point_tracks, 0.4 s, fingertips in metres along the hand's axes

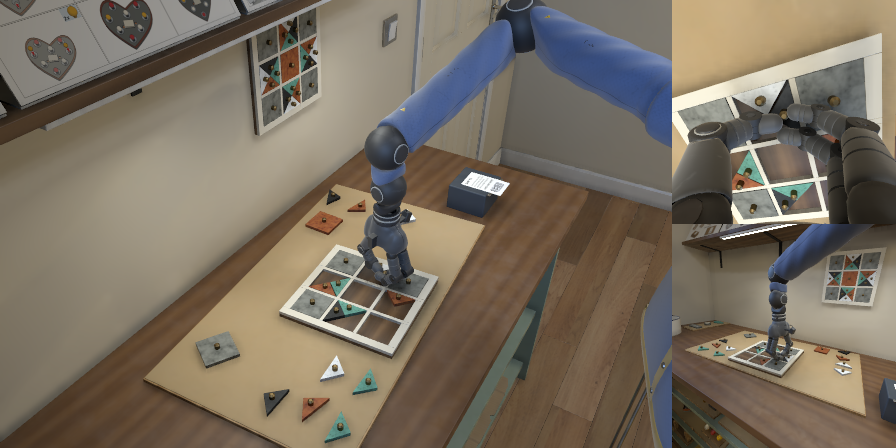R 111 123 1490, 0 76 65, 68 48 -56, 0, tips 0 -13 160, 15 13 162, -15 2 157. Base. Camera 1004, -1 -81 -58
0: (384.1, 237.1, 1.411)
1: (378.4, 272.3, 1.495)
2: (384.5, 276.7, 1.484)
3 thumb: (0.000, -0.013, 0.160)
4 index: (0.015, 0.013, 0.162)
5 middle: (-0.015, 0.002, 0.157)
base: (0.000, 0.000, 0.000)

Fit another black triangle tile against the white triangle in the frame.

0: (383.2, 236.5, 1.420)
1: (378.6, 273.5, 1.499)
2: (384.6, 277.6, 1.488)
3 thumb: (0.000, -0.005, 0.155)
4 index: (0.015, 0.001, 0.155)
